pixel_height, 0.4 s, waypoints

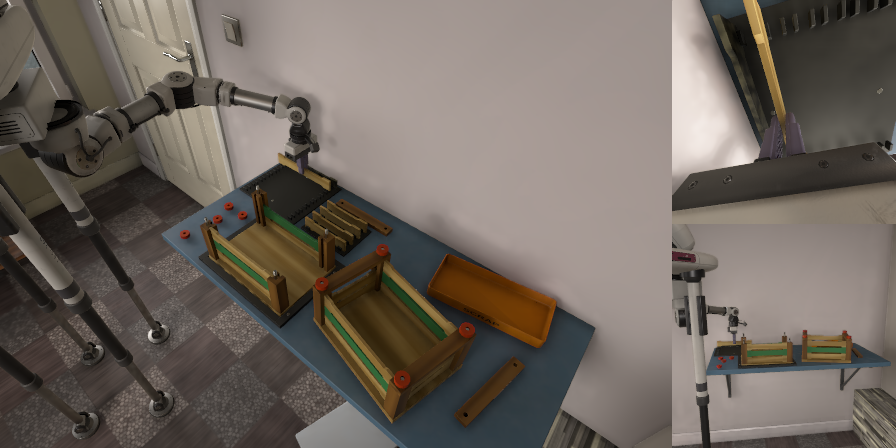R -110 825 1108, 1 100 0, -65 1 -76, 7. Base. Camera 873, 0 70 71, 100 -1 0

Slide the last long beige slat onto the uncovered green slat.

R297172127500500500493
